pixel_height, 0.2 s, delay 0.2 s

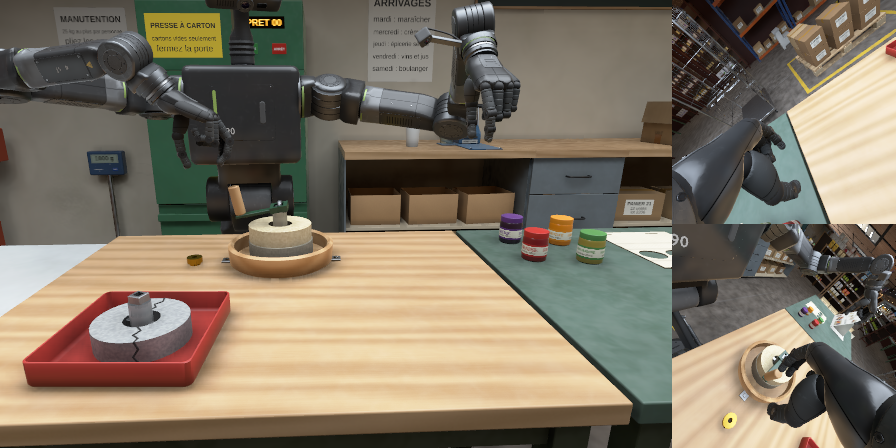R -262 109 860, 6 100 1, 95 -6 32, 48, tips 15 15 125, 23 78 126, 7 78 125, -10 41 65, -21 39 59. L 257 54 789, 0 100 0, -11 0 99, 33, tips 15 -13 124, 15 -80 125, 6 -43 74, -10 -41 66, -21 -39 60. Camera 326, 0 27 96, 100 0 0

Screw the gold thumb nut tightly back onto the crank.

R190191154499464504499t500500500i500499500m500500500r500500500l500500500 L480132272500500500501t500500500i500500500m500499499r500500499l500500499
